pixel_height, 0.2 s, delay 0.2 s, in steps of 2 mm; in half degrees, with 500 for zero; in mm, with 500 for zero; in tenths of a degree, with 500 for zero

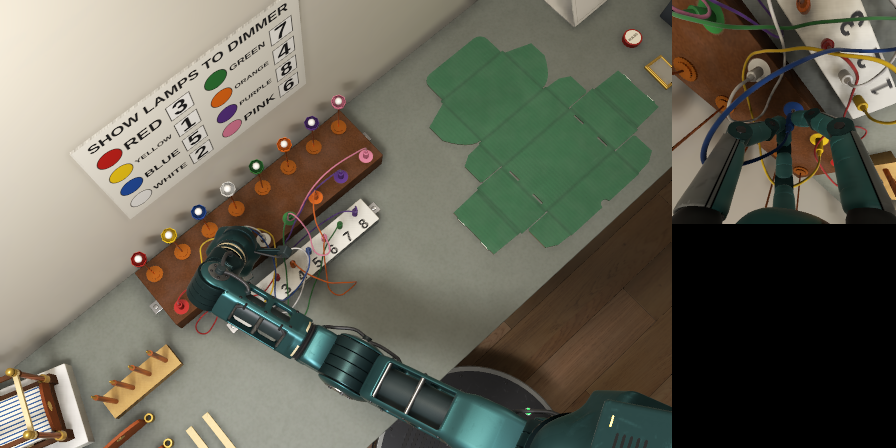R -206 1341 354, -14 97 21, -49 12 -86, 4, tips 0 -5 151, 16 9 152, -6 3 151. Base. Camera 2211, 0 96 30, 100 0 0

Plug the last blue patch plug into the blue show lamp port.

R232254432500500500514t500522485i473484481m527484477
